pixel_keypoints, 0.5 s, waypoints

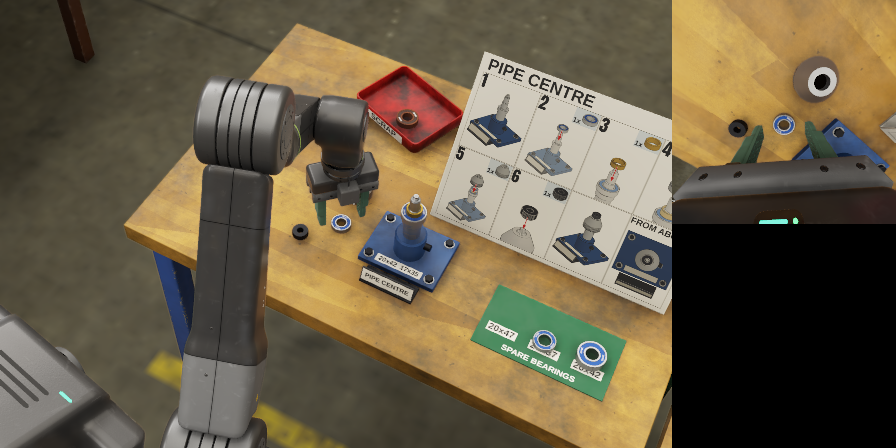R 9 -19 1540, -1 59 80, 96 -22 17, 59. Base. Camera 1266, 1 -59 -81

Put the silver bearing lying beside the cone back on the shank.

R506427512485500512523486511
